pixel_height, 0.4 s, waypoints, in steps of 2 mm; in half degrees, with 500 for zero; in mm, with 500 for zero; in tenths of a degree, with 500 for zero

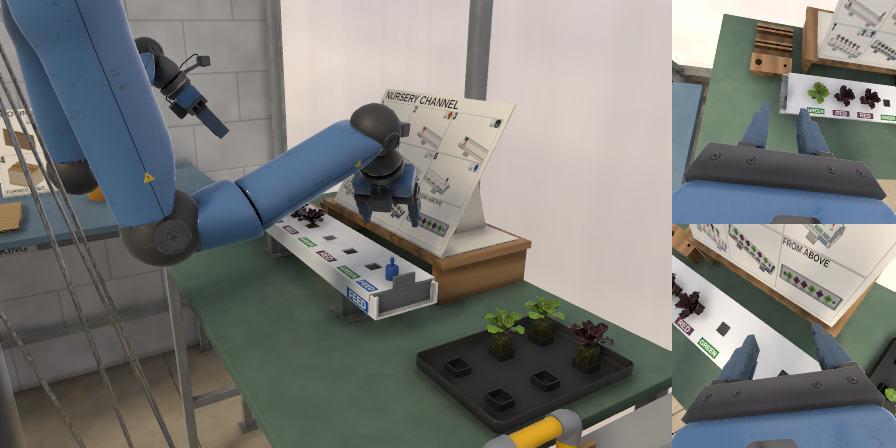R 92 296 901, 18 78 60, 96 0 -29, 75. L -279 197 1265, 59 77 25, 40 -1 -92, 38. Base. Camera 1321, -1 33 95, 100 2 0

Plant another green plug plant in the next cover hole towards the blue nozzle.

R449240506499550500500 L218129562 B500500500
